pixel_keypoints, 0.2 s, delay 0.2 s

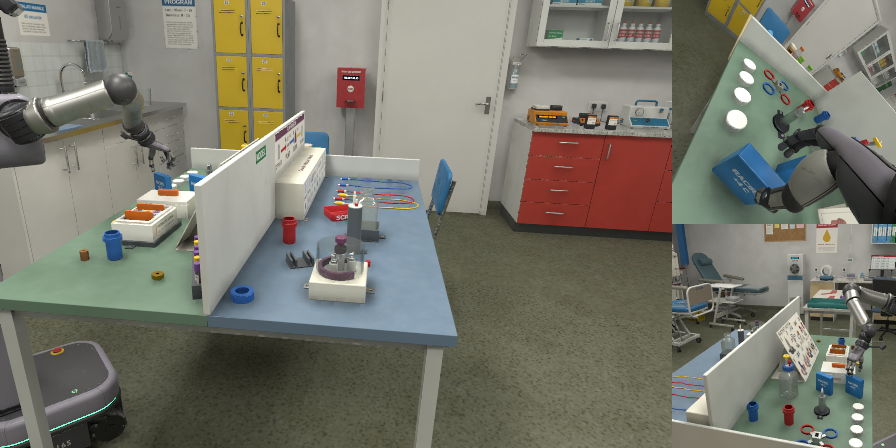R -667 -215 1800, -3 94 35, 66 -25 71, 52, tips 13 7 104, 20 71 105, 5 72 105, -8 34 55. Base. Camera 560, 3 -94 -34

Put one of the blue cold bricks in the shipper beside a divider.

R324374502319422504333418500t500507500i500495500m500495500r500500500 B500500500
